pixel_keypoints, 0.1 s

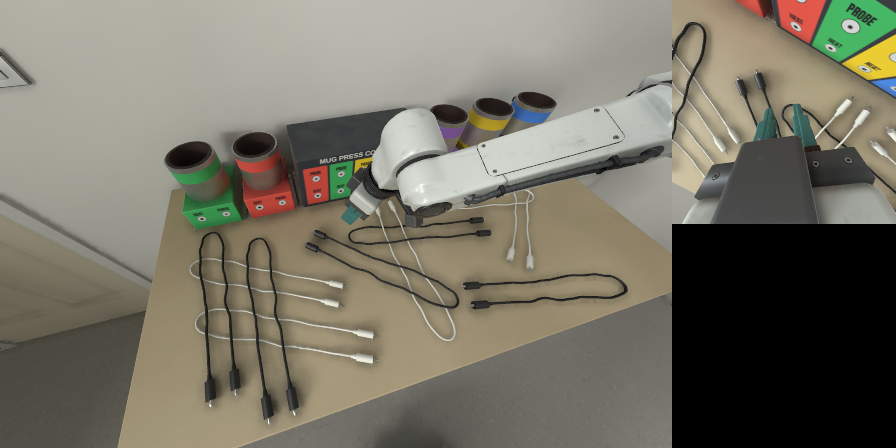R 38 -25 508, -31 37 88, 57 -67 48, 26. Base. Head -14 54. Camera 498, 0 -58 -81

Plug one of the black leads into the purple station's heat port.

R514446526490498515499476517 B500500500 E499500
